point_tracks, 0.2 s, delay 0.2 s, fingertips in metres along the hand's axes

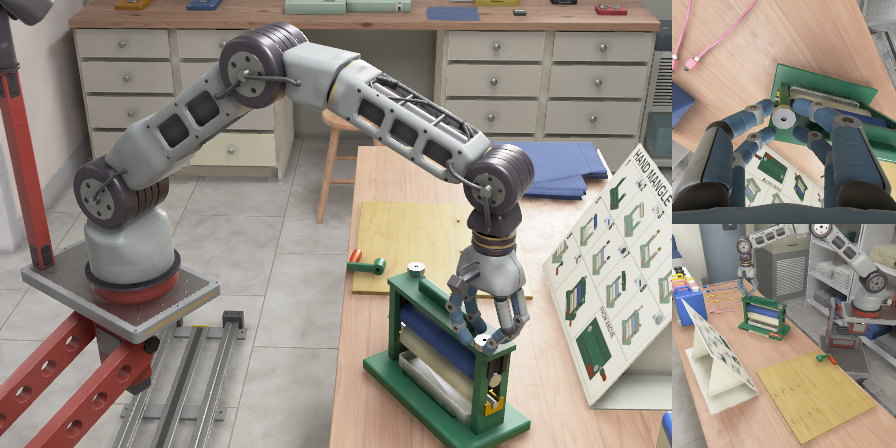R 217 162 1257, 1 88 48, -73 -32 60, 20, tips 18 -18 147, 18 18 147, -18 18 147, -18 -18 146. Base. Camera 947, -1 -88 -47
0: (490.4, 263.5, 1.200)
1: (495.6, 339.6, 1.245)
2: (472.7, 328.7, 1.270)
3 thumb: (0.018, -0.018, 0.147)
4 index: (0.018, 0.018, 0.147)
5 middle: (-0.018, 0.018, 0.147)
6 ring: (-0.018, -0.018, 0.146)
base: (0.000, 0.000, 0.000)

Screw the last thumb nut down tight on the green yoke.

0: (490.2, 265.3, 1.202)
1: (493.7, 340.4, 1.249)
2: (474.2, 331.1, 1.269)
3 thumb: (0.018, -0.013, 0.147)
4 index: (0.018, 0.014, 0.147)
5 middle: (-0.018, 0.015, 0.147)
6 ring: (-0.018, -0.015, 0.146)
